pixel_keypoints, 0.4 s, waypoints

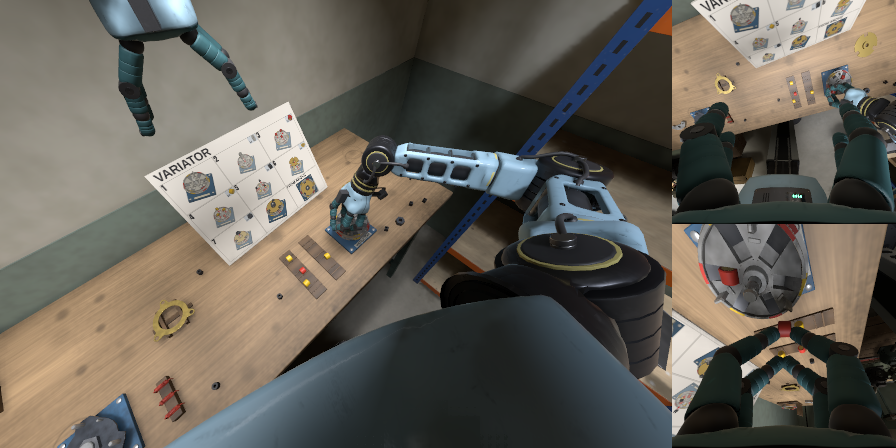R 12 2 611, -36 64 68, 40 76 -51, 9, tips 18 -11 131, 19 14 131, -19 4 131, -19 -7 130. L -189 -161 305, 0 55 83, 89 -38 25, 112, tips 19 66 131, 19 -66 131, -19 -66 131, -19 66 131. Base. Camera 619, 0 -55 -83

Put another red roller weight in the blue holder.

R520440548503490522507497534t500509496i500485494m500488494r500512495 L295136500 B500500500
